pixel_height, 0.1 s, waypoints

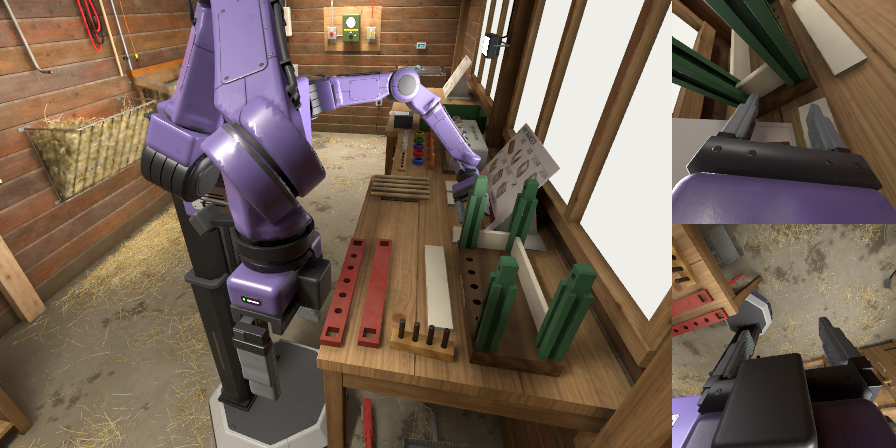R -56 310 254, 0 100 0, -34 0 -94, 94. L 407 550 917, -6 50 -86, -64 64 42, 68. Base. Camera 638, -1 53 85, 100 2 0

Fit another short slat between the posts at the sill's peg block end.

R289343327 L467212079544468554500 B500500501
